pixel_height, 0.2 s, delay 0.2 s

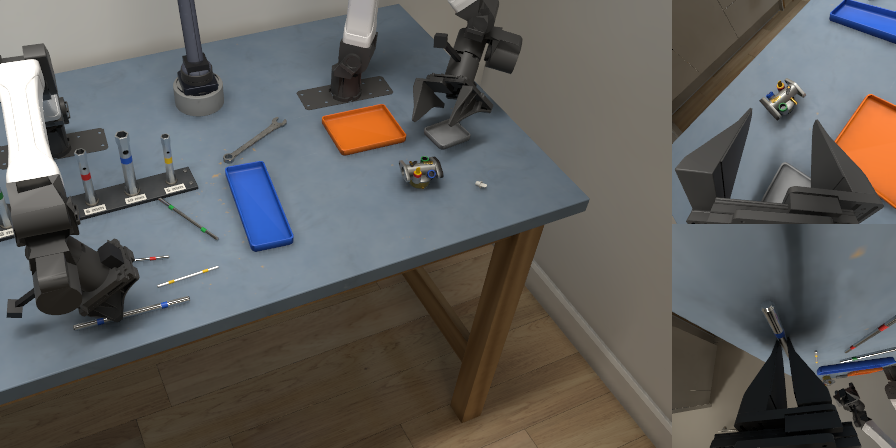R -299 963 742, 51 83 20, -36 0 93, 9. L 219 875 1150, -29 58 -76, -77 32 54, 75. Camera 977, 3 71 70, 100 -4 0

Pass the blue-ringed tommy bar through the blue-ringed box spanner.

R114307026502501502491 L425120107501508491461
